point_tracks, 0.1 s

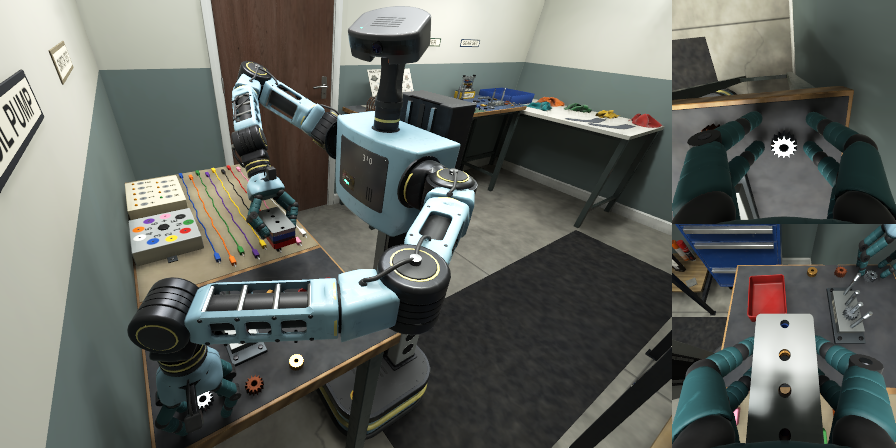R -138 11 734, 31 95 -5, -85 26 -46, 48, tips 18 -31 130, 19 33 131, -19 32 131, -19 -32 131. L -212 294 495, -4 84 54, -90 21 -39, 45, tips 18 30 131, 19 -30 131, -19 -30 131, -19 30 131. Base. Camera 546, 5 -84 -54
0: (261.6, 180.0, 0.740)
1: (289.9, 224.0, 0.750)
2: (263.2, 231.5, 0.718)
3: (0.018, -0.031, 0.130)
4: (0.019, 0.033, 0.131)
5: (-0.019, 0.032, 0.131)
6: (-0.019, -0.032, 0.131)
10: (186.1, 362.5, 0.430)
11: (180.5, 416.0, 0.482)
12: (223.5, 398.3, 0.508)
13: (0.018, 0.030, 0.131)
14: (0.019, -0.030, 0.131)
15: (-0.019, -0.030, 0.131)
16: (-0.019, 0.030, 0.131)
base: (0.000, 0.000, 0.000)

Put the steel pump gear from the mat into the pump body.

0: (261.8, 179.0, 0.739)
1: (287.1, 223.9, 0.746)
2: (266.3, 229.7, 0.721)
3: (0.018, 0.004, 0.116)
4: (0.018, -0.021, 0.099)
5: (-0.020, -0.021, 0.099)
6: (-0.020, 0.021, 0.100)
10: (187.5, 364.0, 0.432)
11: (181.8, 417.0, 0.485)
12: (224.4, 399.4, 0.510)
13: (0.018, 0.031, 0.131)
